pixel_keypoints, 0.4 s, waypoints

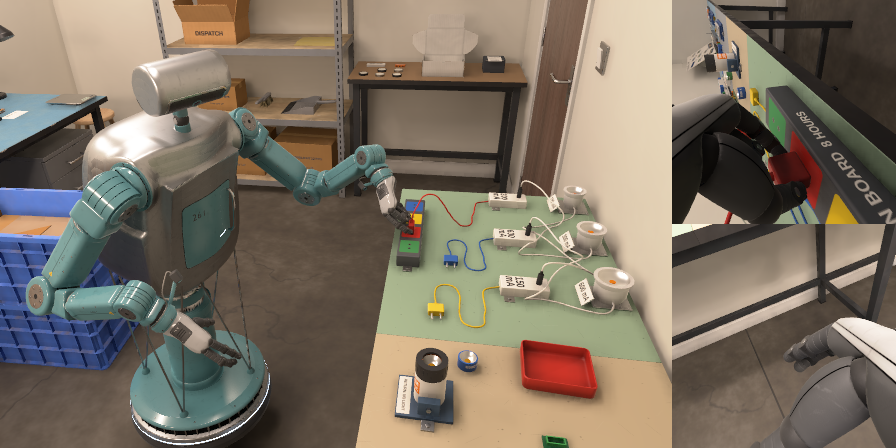R -265 269 1237, 47 28 84, 60 59 -54, 96, tips 15 -12 123, 21 106 124, 4 106 125. L 204 2 1462, 72 65 23, 22 -53 81, 13, tips 15 -34 122, 14 -78 124, 6 -46 62. Base. Camera 1591, -3 -87 -50

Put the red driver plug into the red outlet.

R351662500 L542456500573494502572505498t500503500i500496500m500500500 B500500500
